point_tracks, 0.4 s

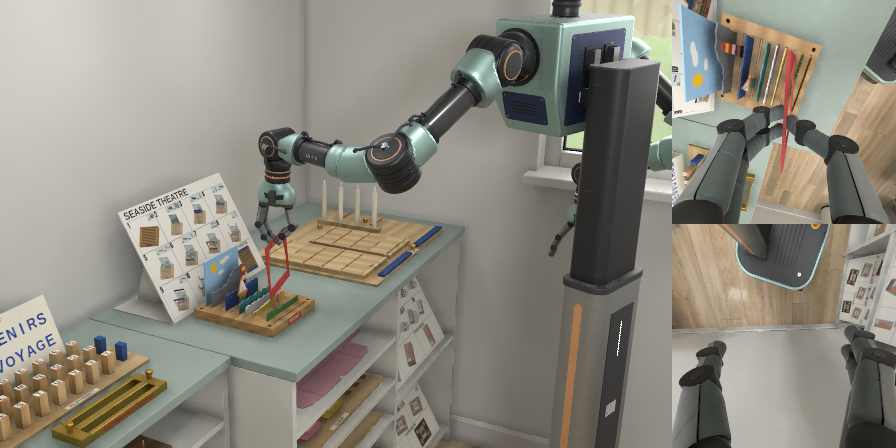R 674 84 2285, 0 95 32, -89 -15 42, 126, tips 0 -75 146, 12 74 147, -12 74 147. L -145 35 1962, -6 93 37, 96 15 -22, 0, tips 0 9 144, 12 -5 146, -12 -5 146. Base. Camera 882, 0 -95 -32
0: (583.1, 212.2, 2.247)
1: (606.0, 257.8, 2.255)
2: (552.2, 249.2, 2.316)
3: (0.000, -0.075, 0.146)
4: (0.012, 0.074, 0.147)
5: (-0.012, 0.074, 0.147)
10: (276.0, 190.3, 1.918)
11: (278.1, 238.6, 1.960)
12: (270.2, 237.2, 1.964)
13: (0.000, 0.009, 0.144)
14: (0.012, -0.005, 0.146)
15: (-0.012, -0.005, 0.146)
base: (0.000, 0.000, 0.000)

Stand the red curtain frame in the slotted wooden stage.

0: (583.1, 212.1, 2.247)
1: (606.0, 257.8, 2.255)
2: (552.2, 249.2, 2.316)
10: (293.4, 205.7, 1.942)
11: (292.2, 254.3, 1.976)
12: (285.1, 252.2, 1.984)
13: (0.000, -0.019, 0.126)
14: (0.012, 0.018, 0.132)
15: (-0.012, 0.018, 0.132)
base: (0.000, 0.000, 0.001)
